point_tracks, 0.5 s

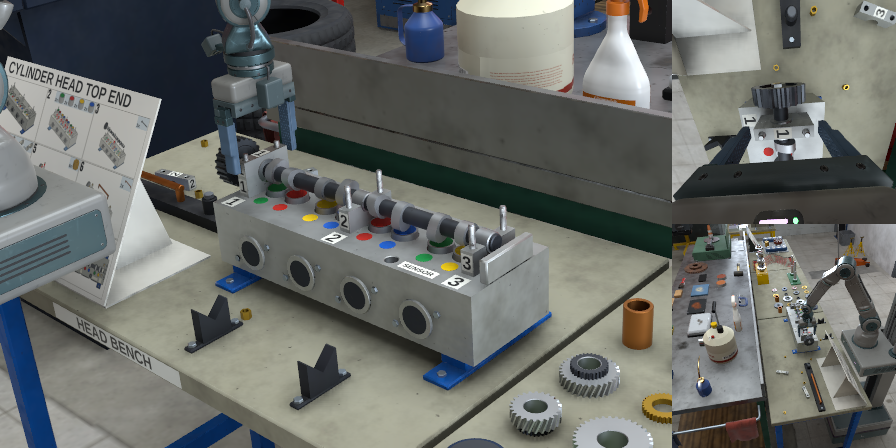R -105 -101 1500, 9 90 42, 69 -36 62, 96. Base. Camera 712, -9 -90 -43
0: (250.4, 70.4, 1.449)
1: (229.6, 165.3, 1.463)
2: (290.2, 139.1, 1.536)
base: (0.000, 0.000, 0.000)

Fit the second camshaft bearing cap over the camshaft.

0: (232.3, 34.0, 1.464)
1: (217.7, 129.5, 1.472)
2: (267.0, 103.0, 1.558)
